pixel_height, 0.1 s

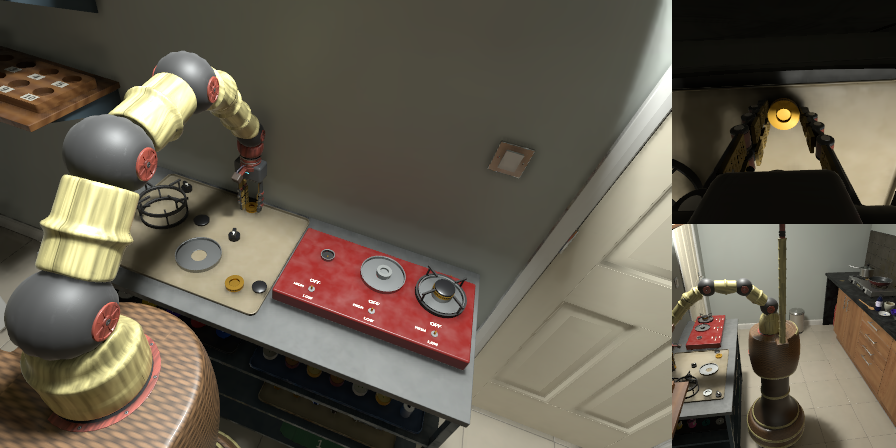R -166 879 997, 0 100 1, 95 0 -32, 42. Base. Camera 912, 10 68 73, 99 -14 0

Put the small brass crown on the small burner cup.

R251202037500500500491 B500500500
